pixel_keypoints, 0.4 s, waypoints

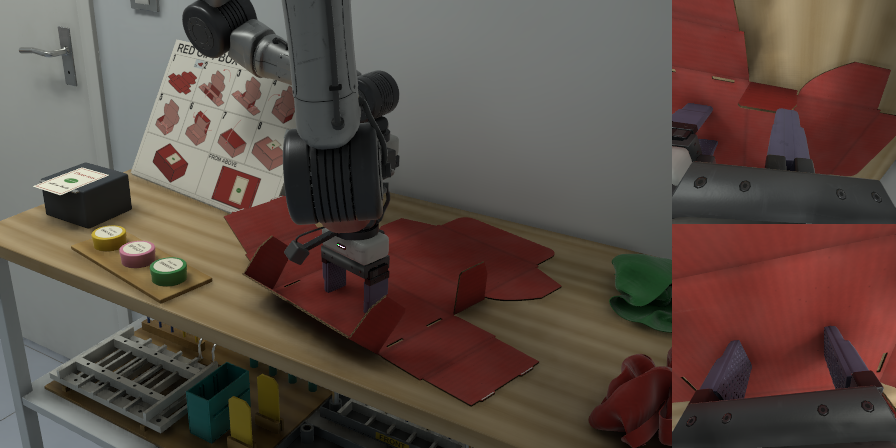R 28 104 1230, 0 91 42, -67 -31 67, 77. L 53 -44 1346, 0 91 42, 74 -28 61, 0. Base. Camera 1472, 0 -91 -42

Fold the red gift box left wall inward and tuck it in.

R517501501541626499495590502 L543400532547495531538500531
